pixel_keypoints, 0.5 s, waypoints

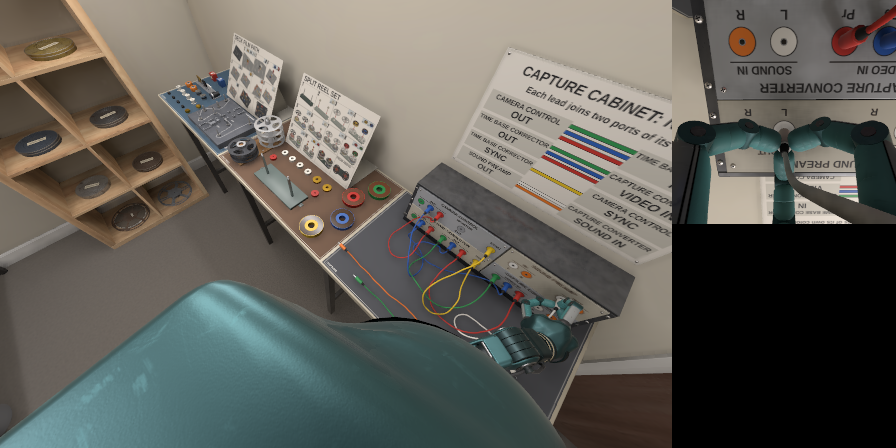R 558 199 602, 72 -47 51, -53 -85 -4, 8, tips 0 -12 134, 11 7 134, -10 6 134. Base. Camera 1614, 0 -55 -84

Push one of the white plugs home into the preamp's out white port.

R708664508723619508719609508t500514489i480488481m521488479
